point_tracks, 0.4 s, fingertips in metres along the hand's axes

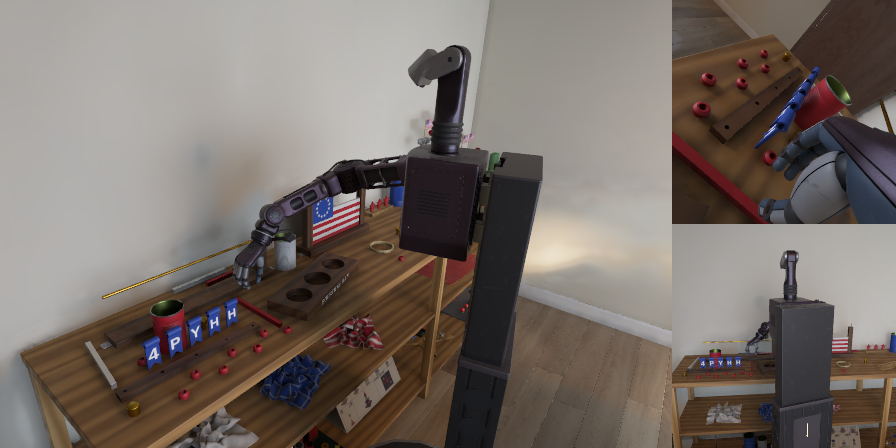R -238 167 1214, -3 93 37, -62 27 -74, 27, tips 12 20 105, 18 59 105, 3 59 105, -11 59 102, -23 62 92. Base. Camera 701, 3 -93 -37
0: (249.4, 243.1, 1.170)
1: (257.5, 278.5, 1.231)
2: (245.0, 284.7, 1.197)
3 thumb: (0.012, 0.020, 0.105)
4 index: (0.018, 0.059, 0.105)
5 middle: (0.003, 0.059, 0.105)
6 ring: (-0.011, 0.059, 0.102)
7 little: (-0.023, 0.062, 0.092)
base: (0.000, 0.000, 0.000)

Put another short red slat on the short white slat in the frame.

0: (249.2, 257.2, 1.181)
1: (257.1, 291.6, 1.243)
2: (244.7, 298.0, 1.209)
3 thumb: (0.013, 0.020, 0.105)
